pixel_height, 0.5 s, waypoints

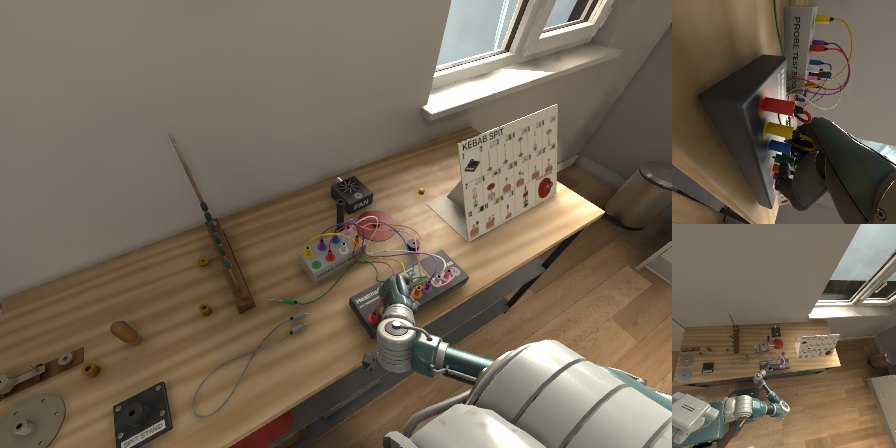R 182 689 369, 70 58 42, -51 -1 86, 0, tips 15 36 106, 18 57 109, 6 45 63, -10 43 56, -22 42 51. Base. Camera 741, 0 75 66, 100 0 0

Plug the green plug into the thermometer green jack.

R409298037499500499500t506525482i506474480m500500500r500500500l500500500 B500500500
